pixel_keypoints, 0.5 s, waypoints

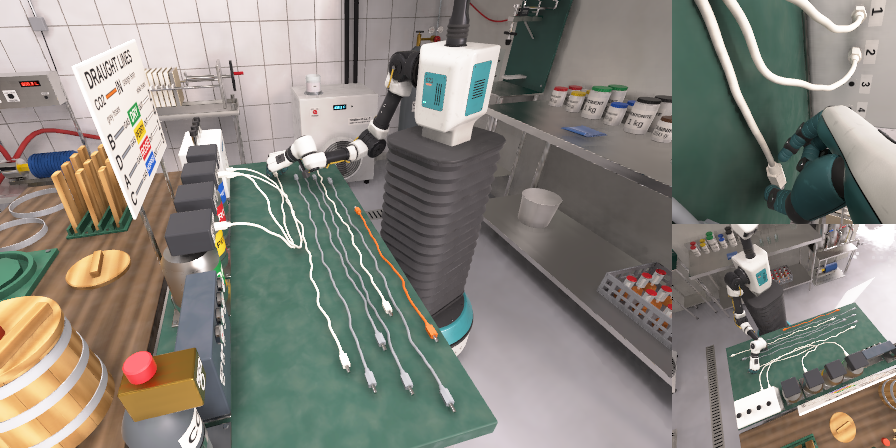R -257 -215 1447, -24 23 94, -94 20 -29, 15, tips 15 26 124, 16 68 125, 6 44 74, -10 41 66, -21 40 59. Base. Camera 1444, -1 -83 -56

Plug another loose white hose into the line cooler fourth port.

R441408501442424500437425502t500504500i499496500m500500500r500500499l500500500 B500500500
